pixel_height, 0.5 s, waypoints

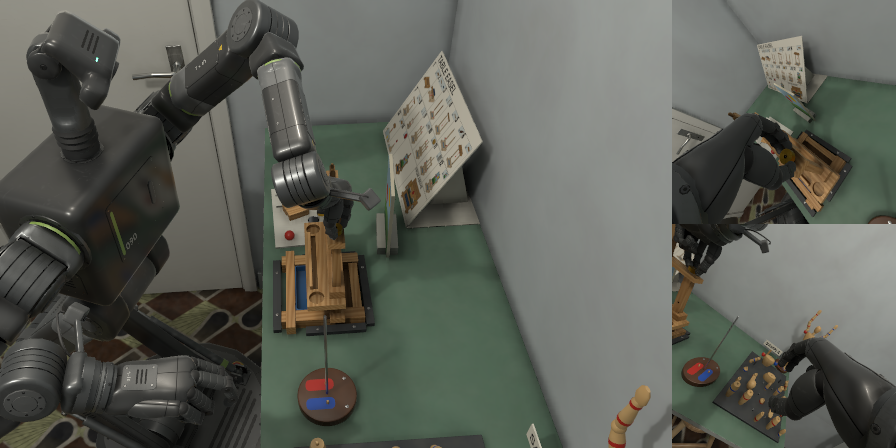R -179 711 372, 42 91 6, 90 -42 14, 46, tips 15 16 124, 24 77 125, 6 77 125, -10 40 66, -21 39 59. L -2 727 723, 1 100 0, -33 1 -94, 18, tips 16 -31 123, 24 -64 124, 6 -64 124, -10 -40 60, -21 -40 55. Base. Camera 1021, 0 71 71, 100 0 0

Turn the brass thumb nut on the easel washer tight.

R206400311500500500499t500500500i500500500m500500500r500500500l500500500 L334226294500605500485t500489497i499505499m500505498r500499497l500499497 B500500500
